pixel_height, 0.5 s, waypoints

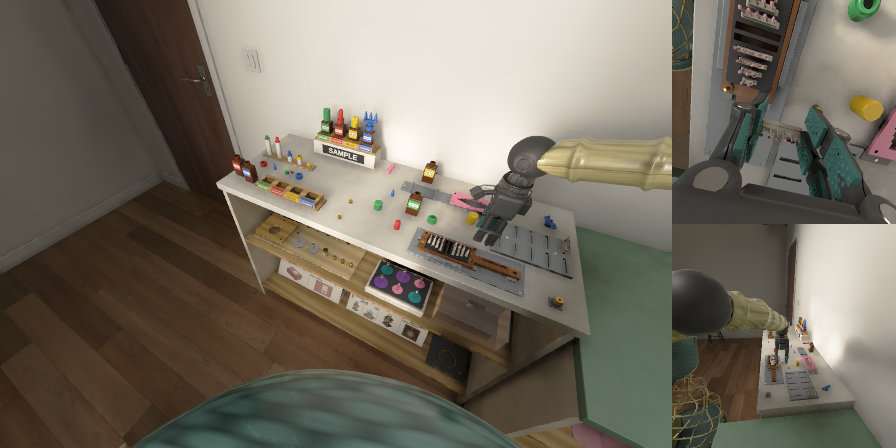R 414 514 479, 1 100 1, 49 -2 87, 43. Base. Head 10 45. Camera 592, 0 71 70, 100 0 0

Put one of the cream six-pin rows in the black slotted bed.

R448230081500500501491 B500500500
